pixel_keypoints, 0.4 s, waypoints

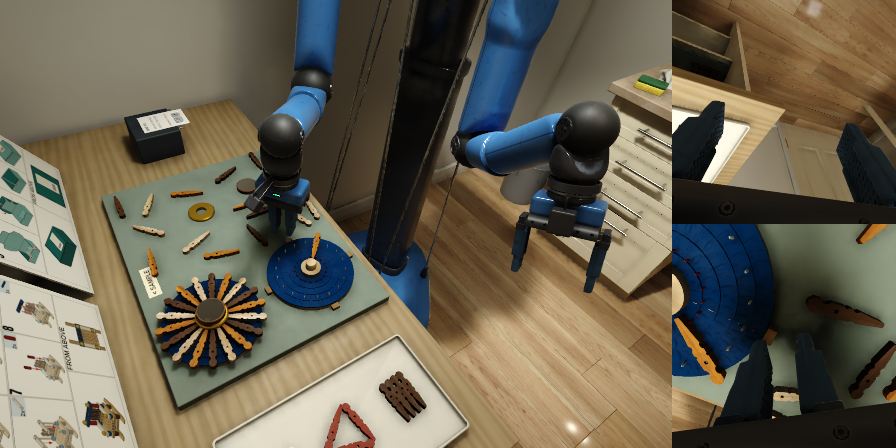R -110 4 865, -7 69 72, -95 -27 17, 23. L 341 76 651, -2 93 38, 80 24 -55, 94. Base. Camera 693, 8 -69 -72

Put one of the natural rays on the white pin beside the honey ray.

R395433490407509482394489501 L731463500 B500500500
